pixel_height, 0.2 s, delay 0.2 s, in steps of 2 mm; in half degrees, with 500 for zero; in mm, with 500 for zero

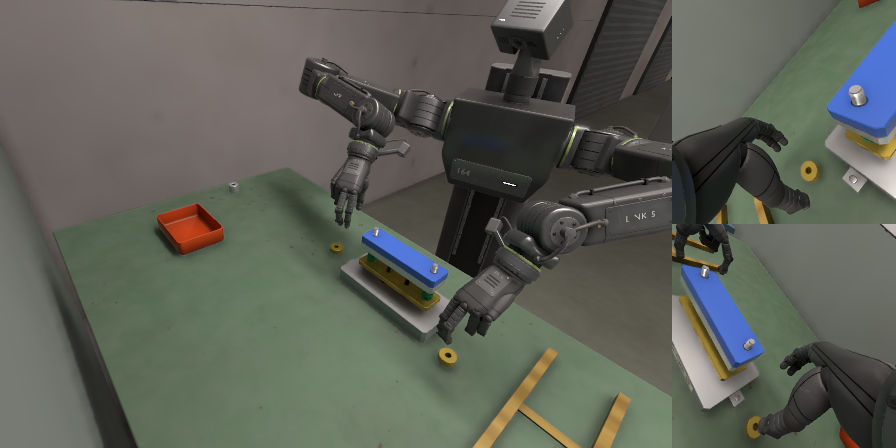R 60 390 647, 0 100 0, -46 0 -89, 63, tips 12 1 104, 20 77 106, 5 77 105, -8 34 53, -18 32 49. L 233 435 391, 0 100 0, 88 0 48, 62, tips 12 -1 104, 20 -76 105, 5 -76 106, -9 -34 53, -18 -33 49. Camera 1368, 4 54 84, 100 -7 0

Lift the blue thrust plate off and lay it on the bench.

R391227500500528501500t500500500i500500500m500500500r500500502l501500501 L475310482500475500501t500500500i500500500m500500500r500500502l500500501
